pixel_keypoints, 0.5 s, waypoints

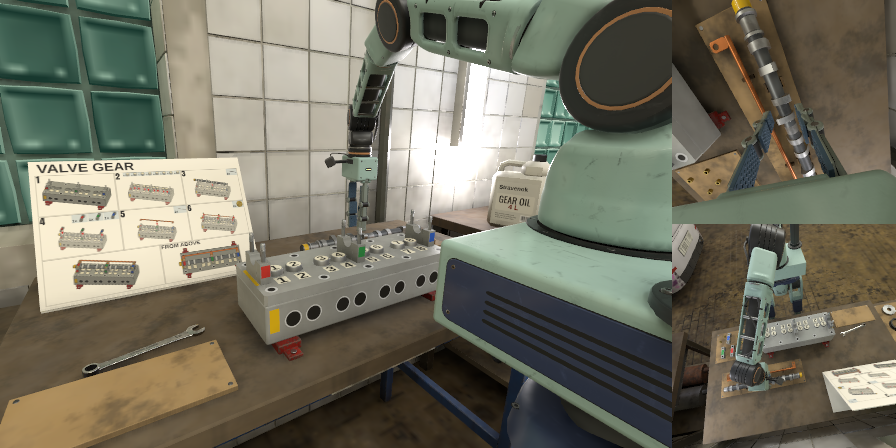R 59 -7 963, -3 96 27, -45 -25 86, 40. Base. Camera 1159, 2 -96 -27

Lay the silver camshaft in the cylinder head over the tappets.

R521456513525522513515513512
